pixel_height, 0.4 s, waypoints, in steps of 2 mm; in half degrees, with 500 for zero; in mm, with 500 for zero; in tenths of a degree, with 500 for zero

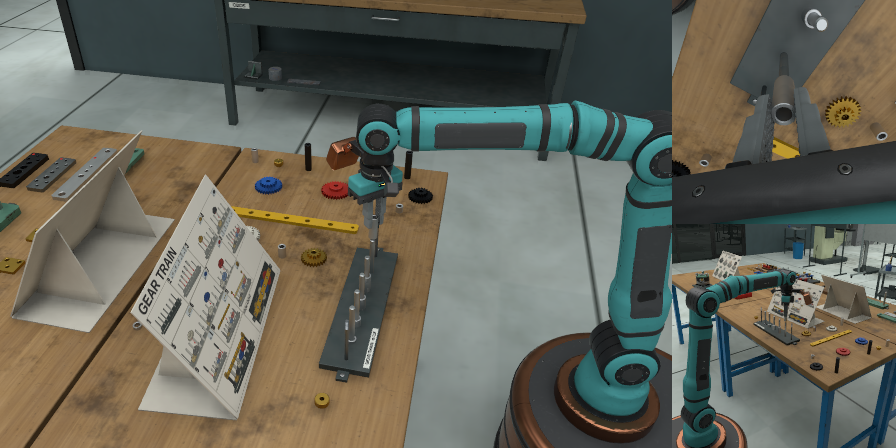R 84 799 1080, 0 100 -1, -85 0 -53, 19. Base. Camera 1818, 0 60 80, 100 0 0

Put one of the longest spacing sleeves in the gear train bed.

R372232491500500500490
